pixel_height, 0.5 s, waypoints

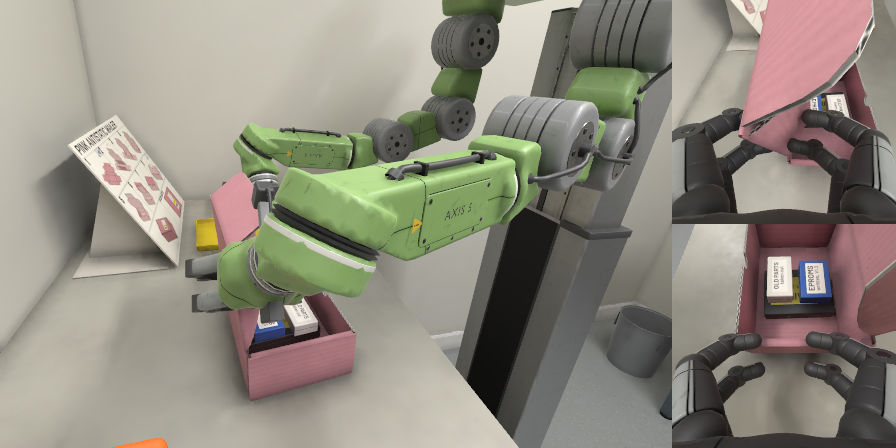R -91 346 605, 25 78 -57, -91 -1 -41, 43, tips 18 -29 131, 18 30 130, -18 30 130, -18 -29 130. L -102 258 385, -40 64 66, 90 14 42, 35, tips 18 24 130, 18 -26 130, -18 -16 131, -18 12 130. Base. Camera 410, 3 39 92, 100 -7 0

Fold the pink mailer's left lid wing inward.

R276269054501499499509t500499502i500506503m500501500r500500500 L239288151500500500488t500494499i500506498m500510496r500494496 B500500500
